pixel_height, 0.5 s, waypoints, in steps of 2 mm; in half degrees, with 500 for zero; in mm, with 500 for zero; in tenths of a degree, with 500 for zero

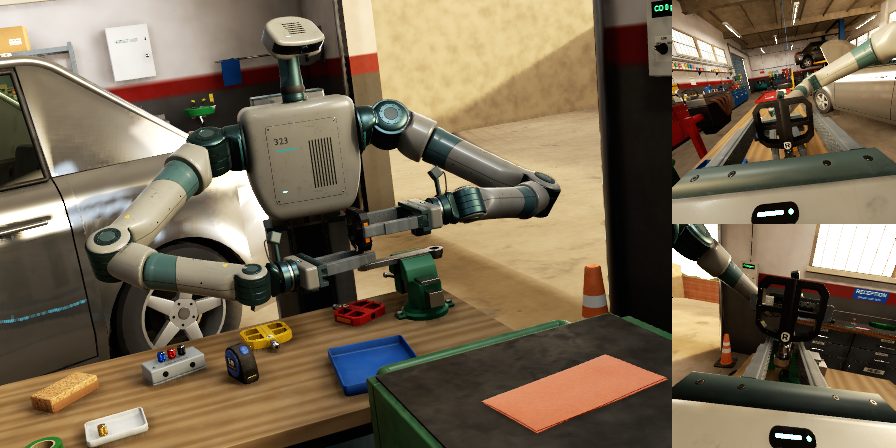R 4 437 1558, 90 0 43, 43 -1 -90, 39. L 2 371 1557, -95 0 -31, -31 0 95, 99. Base. Camera 1398, -3 22 97, 99 13 0

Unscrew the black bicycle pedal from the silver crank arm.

R363255481500591499500 L359226514500500500490 B500500500
